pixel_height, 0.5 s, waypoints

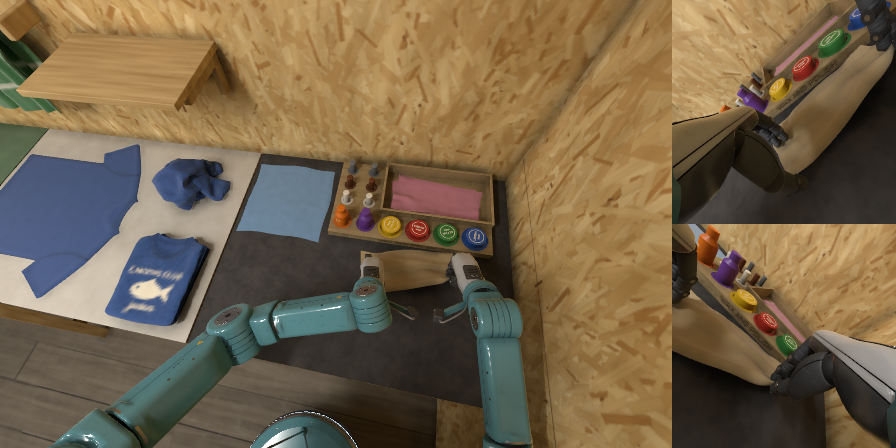R 241 733 244, 2 98 17, 9 -17 98, 0, tips 14 36 126, 22 48 125, 5 48 125. L 47 758 238, -1 100 2, -3 2 -100, 60, tips 15 -10 125, 21 -84 126, 4 -84 126. Base. Camera 781, -5 88 48, 100 6 0

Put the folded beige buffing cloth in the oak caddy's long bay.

R451274047t504533485i496481490m500491495 L371282017499500500500t500500500i501499500m500500500 B500500500
